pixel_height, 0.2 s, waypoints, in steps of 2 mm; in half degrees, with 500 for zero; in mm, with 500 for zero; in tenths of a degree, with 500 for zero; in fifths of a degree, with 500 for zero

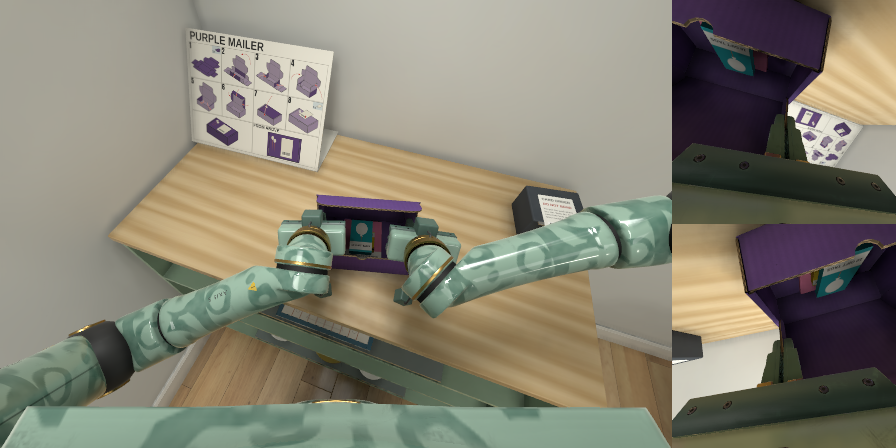R 153 475 328, 9 56 83, -99 -4 14, 2. L -34 478 346, 6 57 82, -100 4 4, 2. Base. Head 0 55. Camera 1400, 0 82 57, 100 0 0

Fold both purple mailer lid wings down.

R408225454517499499498 L319219453517500498498 B500500500
